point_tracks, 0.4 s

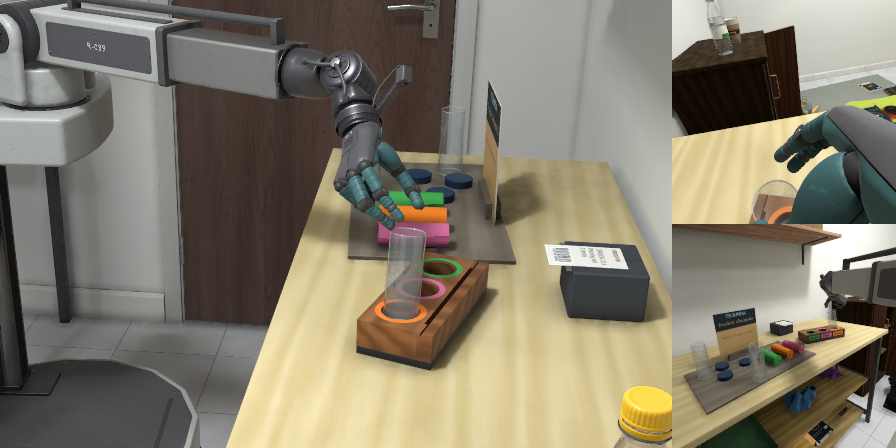R 90 -20 1319, 59 80 -6, -51 32 -80, 55, tips 16 11 122, 24 81 123, 6 81 123, -8 29 66, -17 31 57. Base. Camera 668, 2 -93 -38
0: (348.6, 136.9, 1.326)
1: (414.5, 199.9, 1.348)
2: (389.0, 217.0, 1.289)
3: (0.016, 0.011, 0.122)
4: (0.024, 0.081, 0.123)
5: (0.006, 0.081, 0.123)
6: (-0.008, 0.029, 0.066)
7: (-0.017, 0.031, 0.057)
base: (0.000, 0.000, 0.000)

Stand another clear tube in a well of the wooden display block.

0: (357.3, 71.2, 1.388)
1: (424.2, 130.1, 1.421)
2: (391.7, 148.2, 1.341)
3: (0.015, -0.001, 0.122)
4: (0.024, 0.095, 0.122)
5: (0.006, 0.095, 0.123)
6: (-0.008, 0.031, 0.075)
7: (-0.018, 0.033, 0.069)
